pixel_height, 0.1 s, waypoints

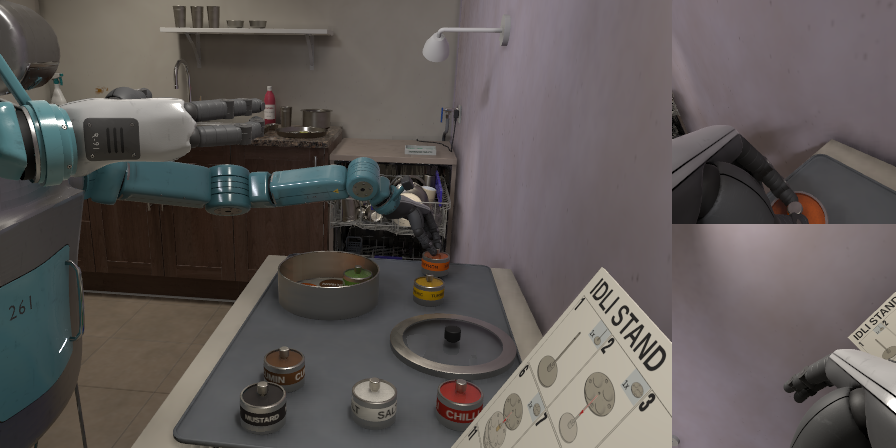R -134 48 559, 23 -9 97, 97 10 -22, 96, tips 15 -12 123, 21 106 124, 4 106 125. L 217 392 1145, 47 83 -30, -53 0 -85, 1, tips 15 -34 124, 17 -58 125, 6 -44 72. Camera 456, 0 29 96, 100 -2 0

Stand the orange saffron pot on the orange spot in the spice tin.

R195103408500500500500 L435231098500500500499t500496499i500504499m500500497
